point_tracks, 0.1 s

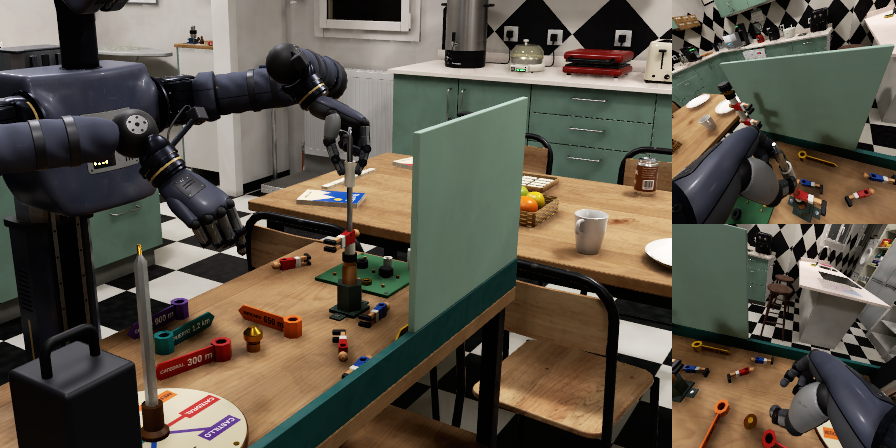R -163 31 1221, 30 78 55, 70 21 -68, 16, tips 15 25 124, 15 69 125, 7 43 74, -10 40 66, -22 39 60. L 25 -99 1390, 5 99 -9, -99 4 -10, 6, tips 15 -32 124, 16 -60 125, 7 -45 63, -10 -43 56, -22 -41 51. Base. Camera 600, 0 -95 -30
0: (200.0, 180.0, 1.156)
1: (223.1, 240.3, 1.234)
2: (237.3, 245.7, 1.209)
3: (0.015, 0.025, 0.124)
4: (0.015, 0.069, 0.125)
5: (0.007, 0.043, 0.074)
6: (-0.010, 0.040, 0.066)
7: (-0.022, 0.039, 0.060)
10: (345.8, 100.1, 1.401)
11: (341.9, 166.9, 1.389)
12: (356.3, 166.5, 1.391)
13: (0.015, -0.032, 0.124)
14: (0.016, -0.060, 0.125)
15: (0.007, -0.045, 0.063)
16: (-0.010, -0.043, 0.056)
17: (-0.022, -0.041, 0.051)
base: (0.000, 0.000, 0.000)

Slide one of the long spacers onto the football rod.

0: (200.0, 179.9, 1.156)
1: (223.2, 240.2, 1.233)
2: (237.4, 245.6, 1.209)
5: (0.006, 0.043, 0.074)
7: (-0.021, 0.039, 0.060)
10: (345.9, 127.5, 1.416)
11: (343.5, 193.8, 1.404)
12: (354.7, 193.4, 1.406)
13: (0.016, -0.046, 0.119)
14: (0.017, -0.047, 0.121)
16: (-0.011, -0.044, 0.055)
17: (-0.021, -0.041, 0.052)
